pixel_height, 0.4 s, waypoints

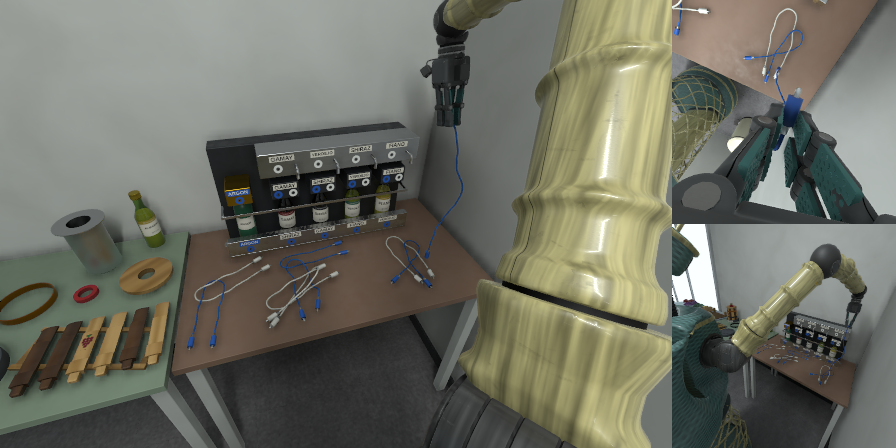R 306 268 827, 11 97 -21, 90 -1 44, 14. Base. Head -42 37. Camera 762, 0 60 80, 100 0 0

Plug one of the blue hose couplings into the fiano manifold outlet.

R399131480505502501486 B500500500 E501500
